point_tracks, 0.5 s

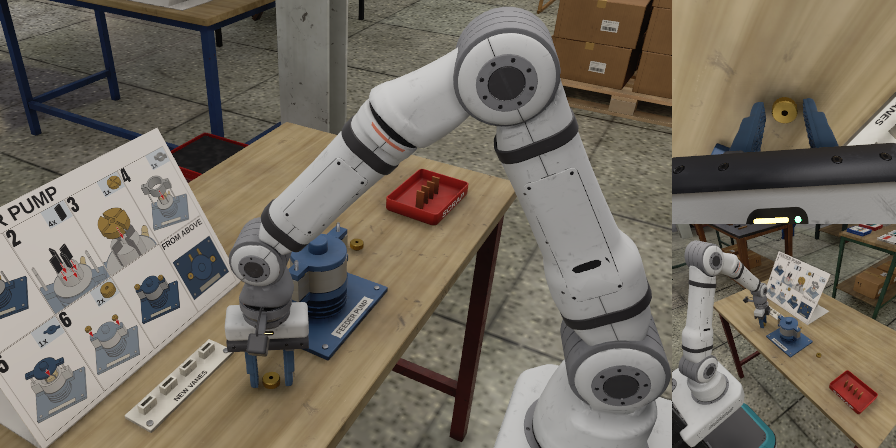R -94 222 956, 0 84 55, -100 4 -6, 38. Camera 725, 0 -84 -55
0: (265.7, 312.7, 0.890)
1: (290.6, 374.4, 0.957)
2: (250.4, 376.4, 0.954)

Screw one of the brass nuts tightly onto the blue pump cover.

0: (265.5, 314.1, 0.891)
1: (277.2, 376.2, 0.958)
2: (263.2, 376.9, 0.956)
